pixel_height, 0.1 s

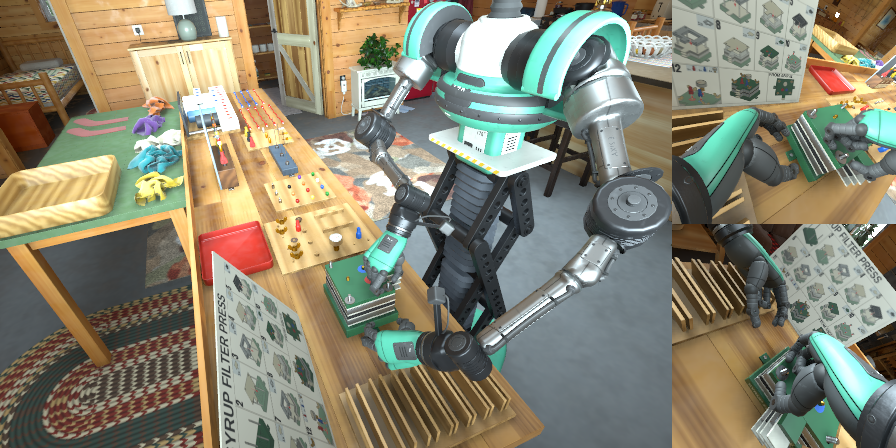R 87 626 605, 0 100 -1, -70 -1 -72, 20, tips 17 22 106, 17 71 108, 6 44 74, -10 39 64, -22 39 59. L 75 632 499, -2 56 83, 97 -17 14, 45, tips 15 -17 124, 24 -77 125, 7 -77 125, -10 -40 66, -21 -40 59. Base. Camera 719, -3 58 81, 100 5 0

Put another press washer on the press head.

R386284103500500500501t500500500i500500500m500500500r500500500l500501500 L386325087500500500501t500500500m500500500r500500500l500500499 B500500500
